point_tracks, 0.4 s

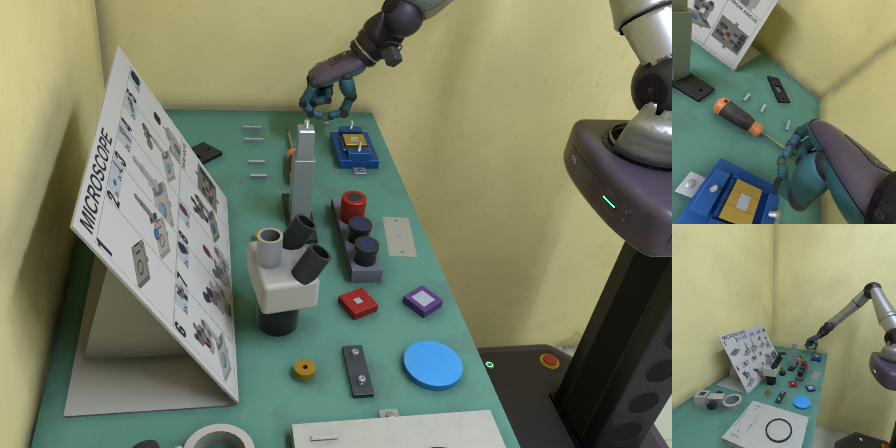R -23 -196 1250, -14 80 58, -98 -5 -17, 3, tips 17 33 106, 19 58 108, 7 45 63, -10 43 56, -22 42 50. Base. Camera 637, 10 -80 -59
0: (331.4, 58.4, 1.180)
1: (328.9, 119.2, 1.252)
2: (316.8, 118.3, 1.248)
3: (0.017, 0.033, 0.106)
4: (0.019, 0.058, 0.108)
5: (0.007, 0.045, 0.063)
6: (-0.010, 0.043, 0.056)
7: (-0.022, 0.042, 0.050)
base: (0.000, 0.000, 0.000)

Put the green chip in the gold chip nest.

0: (362.7, 73.7, 1.187)
1: (358.5, 133.4, 1.258)
2: (348.1, 132.7, 1.255)
3: (0.018, 0.038, 0.104)
4: (0.019, 0.053, 0.105)
7: (-0.021, 0.041, 0.051)
